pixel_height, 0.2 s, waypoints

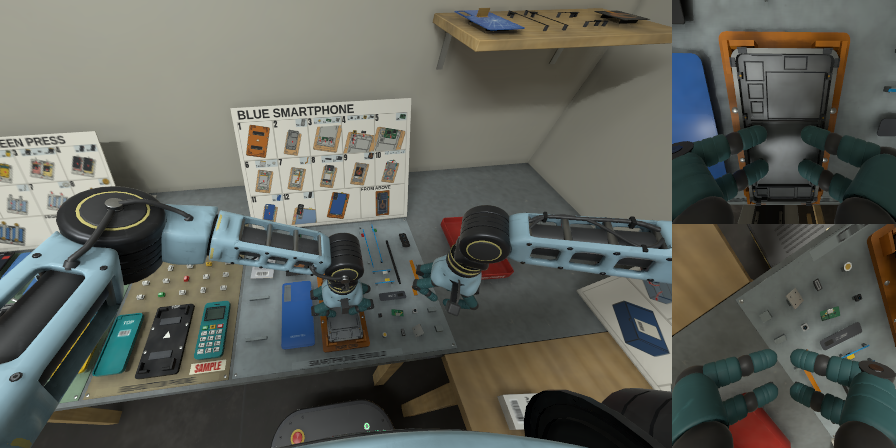R 225 524 234, 0 100 0, -92 0 39, 10, tips 19 -13 109, 19 13 109, -19 13 109, -19 -14 109. L 13 591 234, 0 100 0, 99 -1 12, 28, tips 19 22 108, 19 -22 108, -19 -22 108, -19 21 108. Base. Head -8 50. Camera 601, 0 77 64, 100 0 0

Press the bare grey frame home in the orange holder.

R438294077500500500501t500500500i500500500m500500500r500500500 L340309000499500500501t500500501i500500501m500500501r500501501 B500500500
